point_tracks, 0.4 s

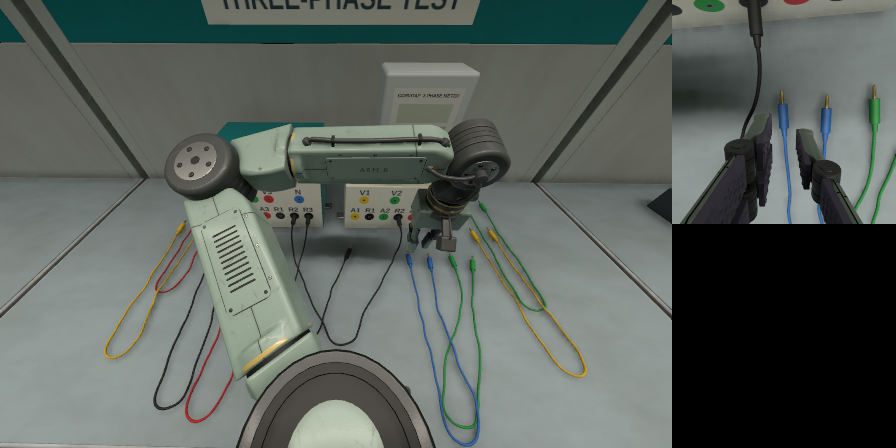R 188 39 507, 2 53 85, 99 8 -7, 19. Base. Head 0 46. Camera 486, 0 -70 -72
0: (437.6, 209.1, 0.405)
1: (409.4, 239.4, 0.508)
2: (427.1, 240.8, 0.505)
base: (0.000, 0.000, 0.000)
head: (-0.001, 0.800)

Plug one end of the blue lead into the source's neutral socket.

0: (435.7, 213.4, 0.413)
1: (408.2, 242.3, 0.516)
2: (425.7, 243.6, 0.513)
